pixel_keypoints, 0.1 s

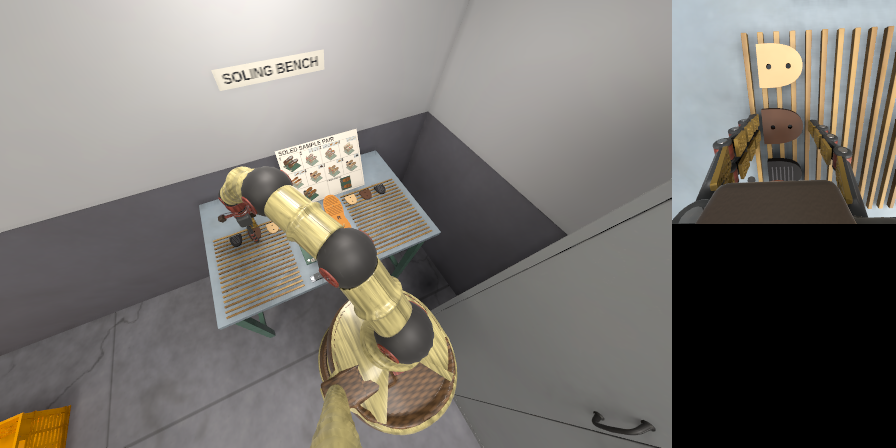R -389 40 1066, 0 53 85, 41 77 -48, 75. Base. Camera 956, 1 -53 -85

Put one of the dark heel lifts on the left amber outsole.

R409491506416500505420524506 B500500500
